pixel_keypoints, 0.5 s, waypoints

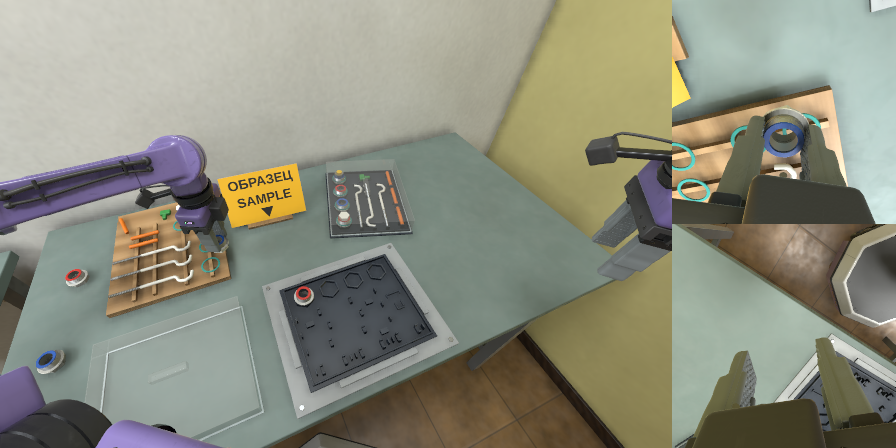R 377 40 399, 0 67 74, -41 68 -61, 50. L -261 33 636, -1 66 75, -6 75 -66, 31. Base. Camera 1434, 0 -67 -74

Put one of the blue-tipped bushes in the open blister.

R849442500769515500777572500 L481475475482546482485522474 B500500500
